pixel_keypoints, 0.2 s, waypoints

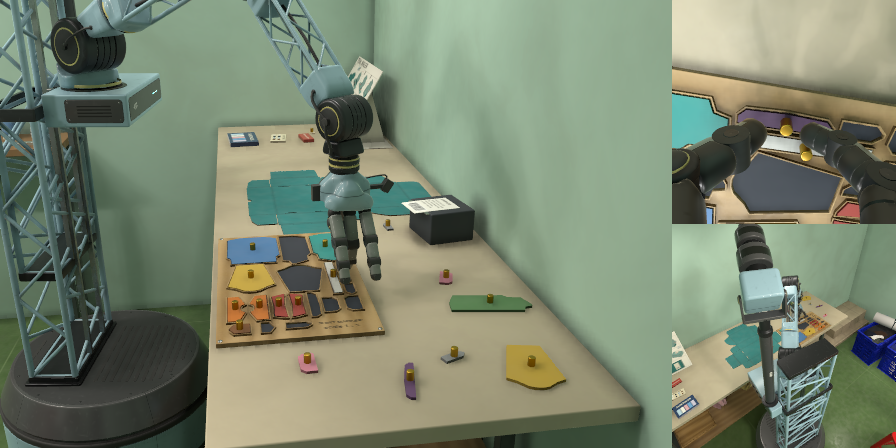R 16 61 1352, 0 94 35, 27 34 -90, 27, tips 0 -27 176, 30 110 168, 0 24 178, -30 110 168. Base. Camera 582, 0 -93 -36

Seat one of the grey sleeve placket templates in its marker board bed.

R512446515509521517515536513t500499500i500512491m500502500r500511492 B500500500
